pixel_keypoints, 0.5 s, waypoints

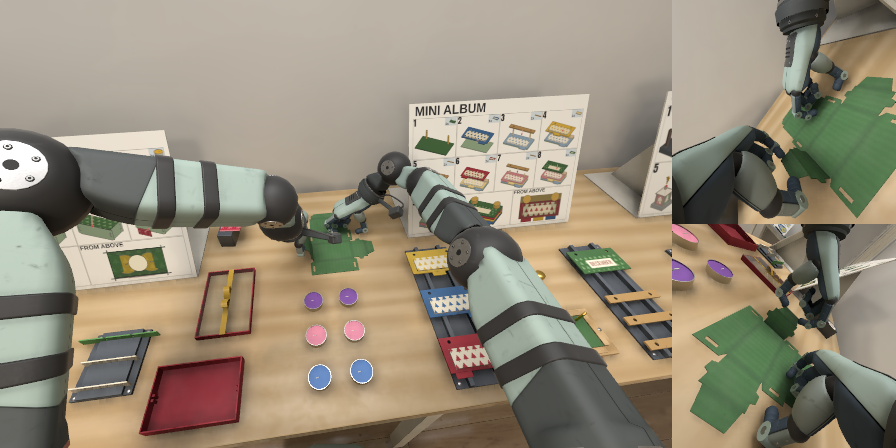R 26 24 708, 0 76 66, -100 0 -1, 27, tips 14 12 91, 13 68 92, 5 36 63, -8 34 55. L -75 43 639, 1 69 72, 4 72 -69, 17, tips 14 -18 91, 14 -60 92, 5 -37 57, -9 -35 50. Base. Head 0 46. Camera 526, 0 -69 -72

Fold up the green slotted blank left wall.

R510457507520515505498516506t500500500i498504503r500500499 L460468502465539498466517505t500501500i500499500m500500500r500501500 B500500500
